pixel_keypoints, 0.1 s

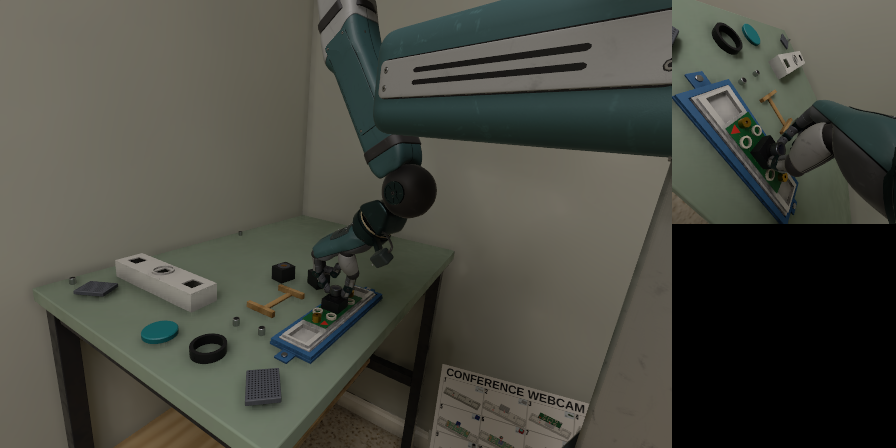R -2 117 613, 2 86 50, -90 -20 38, 10, tips 14 28 125, 16 62 125, 6 44 74. Base. Camera 1133, 8 -96 -26

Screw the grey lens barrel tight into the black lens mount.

R505500553501597500495591505t501508498i500495499m501500497 B500500500
